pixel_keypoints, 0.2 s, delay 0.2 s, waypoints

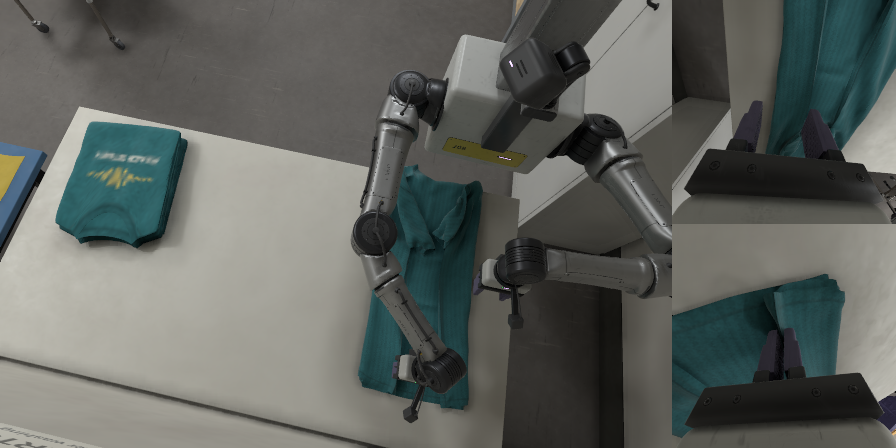R 158 367 1046, -42 31 85, -89 -32 -32, 6. L 359 151 974, -6 45 89, -98 -21 4, 50. Base. Camera 1138, 3 -34 -94

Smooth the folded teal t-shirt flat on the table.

R598708463578714471560704467 L675568500637590500667600500 B499500500
